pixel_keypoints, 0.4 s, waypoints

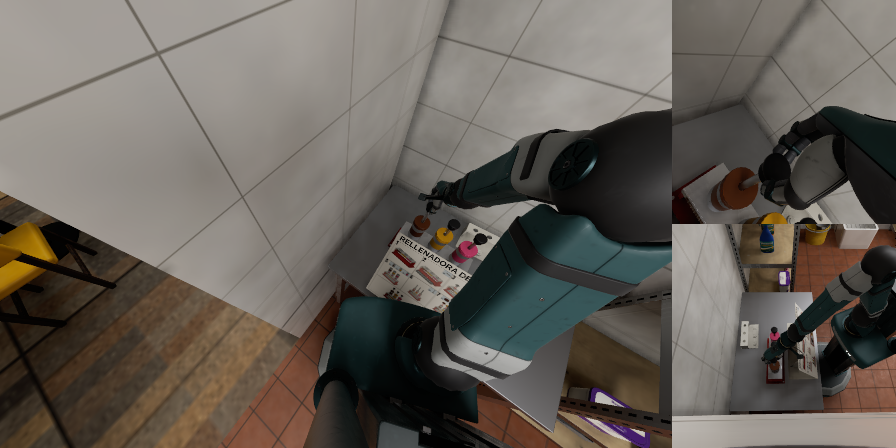R 328 -61 757, -2 51 86, 34 -80 49, 31, tips 15 23 124, 24 69 125, 6 69 125. Base. Camera 931, 0 -51 -86

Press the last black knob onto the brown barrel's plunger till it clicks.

R609442526592482527594470517t501516496i499492498m500492497 B500500500
